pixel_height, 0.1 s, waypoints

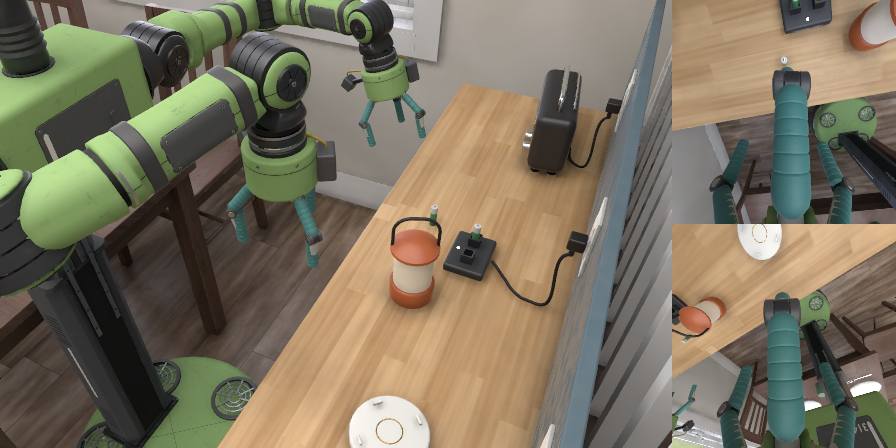R -73 491 517, 0 100 0, -45 0 -89, 102. L 109 627 953, 25 96 -14, -19 -10 -98, 102. Camera 823, -2 67 74, 100 3 0

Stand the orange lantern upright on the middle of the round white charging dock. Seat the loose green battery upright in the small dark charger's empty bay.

R288236332500500500501 L414165140482477483500
